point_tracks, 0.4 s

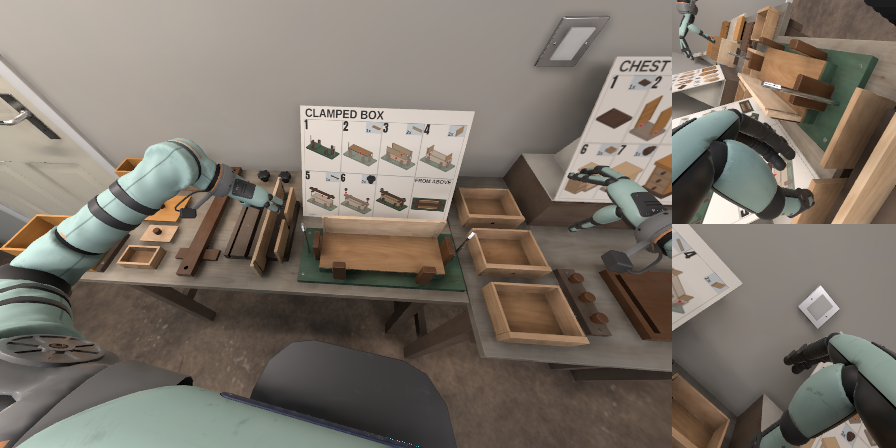R 452 -42 422, 6 0 100, 4 -100 0, 81, tips 13 -10 103, 18 89 104, 3 90 105. L -165 -38 545, 9 23 97, -98 -13 12, 31, tips 13 -18 105, 18 -61 105, 3 -60 106. Base. Head 12 48. Camera 549, -2 -58 -81
0: (664.7, 191.7, 0.302)
1: (573.7, 227.5, 0.422)
2: (575.9, 174.2, 0.422)
3: (0.013, -0.010, 0.103)
4: (0.018, 0.089, 0.104)
5: (0.003, 0.090, 0.105)
10: (243.3, 188.4, 0.429)
11: (257.6, 206.0, 0.549)
12: (277.2, 208.6, 0.542)
13: (0.013, -0.018, 0.105)
14: (0.018, -0.061, 0.105)
15: (0.003, -0.060, 0.106)
base: (0.000, 0.000, 0.000)
head: (0.210, 0.838)

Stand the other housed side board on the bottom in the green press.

0: (664.5, 191.6, 0.303)
1: (573.6, 227.5, 0.422)
2: (575.8, 174.2, 0.423)
10: (241.2, 197.6, 0.457)
11: (252.6, 213.4, 0.575)
12: (271.9, 214.1, 0.573)
13: (0.013, -0.017, 0.105)
15: (0.003, -0.060, 0.105)
